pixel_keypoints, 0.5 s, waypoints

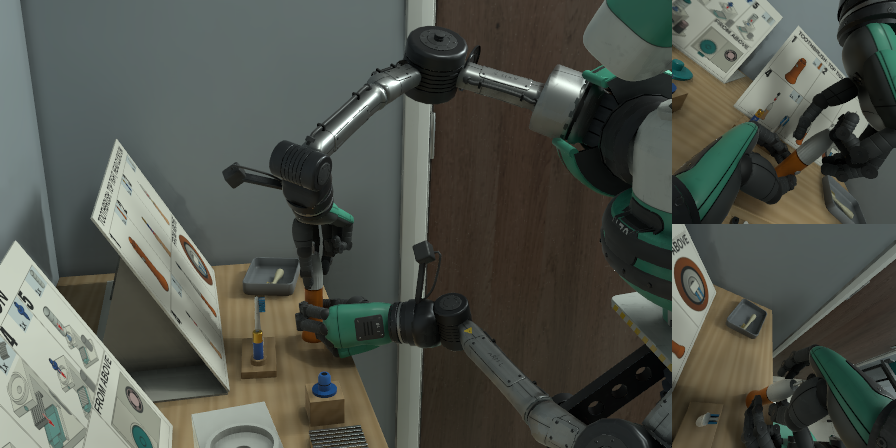R -33 72 1136, 0 94 34, 26 -33 91, 40, tips 15 19 124, 24 74 125, 6 74 125, -10 40 66, -21 39 60. L -32 127 1147, -55 -8 83, 82 -20 53, 20, tips 14 -27 124, 21 -62 126, 6 -62 125, -10 -43 56, -22 -42 51. Base. Camera 562, -1 -94 -34

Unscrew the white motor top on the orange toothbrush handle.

R476456500471578504482560496t500505500i500496500m500495500r500500500l500500500 L523645501484621498470629505t503459482i499526488m500516493r500500500l500500500 B500500500
